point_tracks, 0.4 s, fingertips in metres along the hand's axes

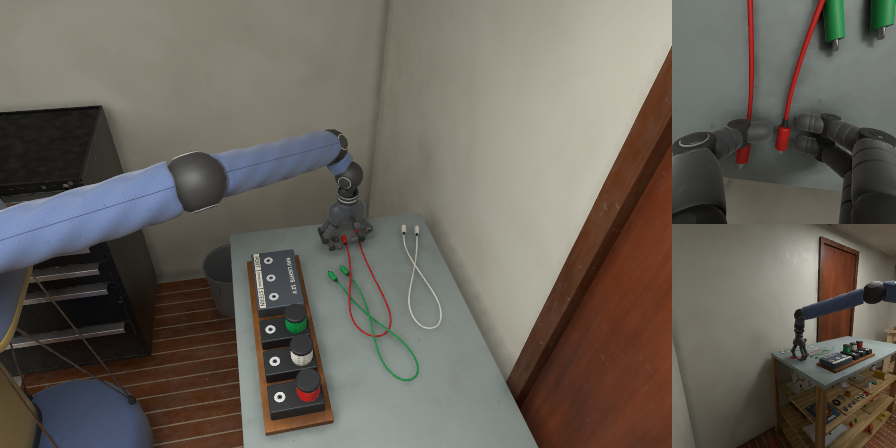R 27 59 1505, -3 72 69, -96 18 -23, 26, tips 0 -25 159, 15 23 159, -15 23 160. Base. Camera 1056, 3 -74 -67
0: (345.7, 213.5, 1.422)
1: (351.2, 241.0, 1.510)
2: (336.8, 243.8, 1.500)
3 thumb: (0.000, -0.025, 0.159)
4 index: (0.015, 0.023, 0.159)
5 middle: (-0.015, 0.023, 0.160)
base: (0.000, 0.000, 0.000)

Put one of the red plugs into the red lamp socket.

0: (345.9, 214.0, 1.423)
1: (349.1, 241.9, 1.509)
2: (338.7, 243.9, 1.502)
3 thumb: (0.000, -0.019, 0.158)
4 index: (0.015, 0.016, 0.160)
5 middle: (-0.015, 0.015, 0.159)
